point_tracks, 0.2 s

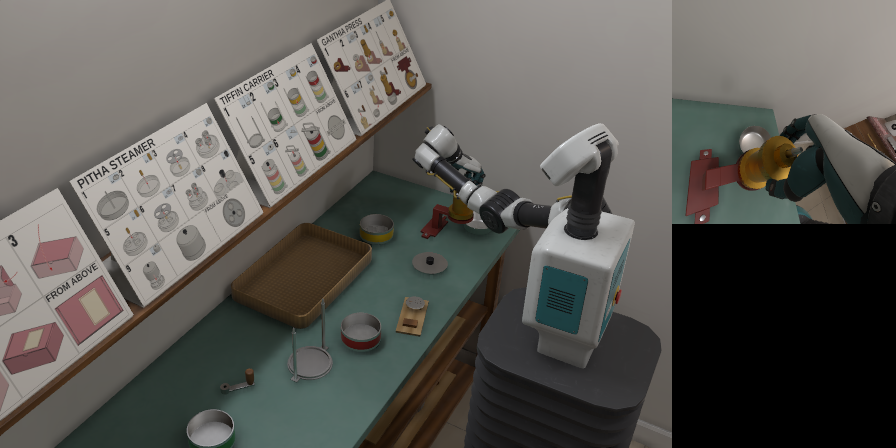R 402 -119 2397, 1 82 57, 94 -21 28, 61, tips 15 8 124, 24 85 125, 6 85 126, -10 43 56, -22 42 51. Base. Camera 1457, 0 -82 -57
0: (466.2, 151.9, 2.328)
1: (451.4, 187.8, 2.386)
2: (474.5, 182.7, 2.408)
3: (0.015, 0.008, 0.124)
4: (0.024, 0.085, 0.125)
5: (0.006, 0.085, 0.126)
6: (-0.010, 0.043, 0.056)
7: (-0.022, 0.042, 0.051)
base: (0.000, 0.000, 0.000)

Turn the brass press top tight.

0: (466.5, 151.9, 2.327)
1: (453.4, 188.8, 2.380)
2: (473.5, 181.3, 2.414)
3: (0.016, 0.007, 0.124)
4: (0.024, 0.086, 0.125)
7: (-0.021, 0.041, 0.052)
